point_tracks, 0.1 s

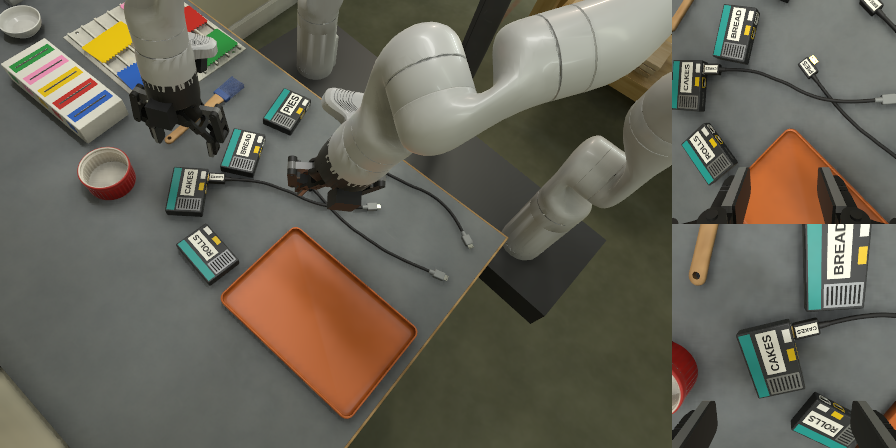R -247 -135 767, -10 54 84, 97 26 -5, 85. L -21 -53 677, -32 19 93, 95 10 31, 46. Camera 785, 9 -44 -89
0: (170.9, 83.0, 0.667)
1: (154.7, 132.8, 0.769)
2: (215.5, 148.6, 0.764)
10: (349.5, 160.5, 0.566)
11: (341.8, 189.1, 0.687)
12: (298.1, 183.6, 0.667)

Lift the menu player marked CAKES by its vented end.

0: (167.0, 102.8, 0.680)
1: (149.4, 153.1, 0.777)
2: (211.8, 164.0, 0.778)
10: (343.7, 155.1, 0.575)
11: (331.6, 179.1, 0.697)
12: (289.1, 178.7, 0.671)
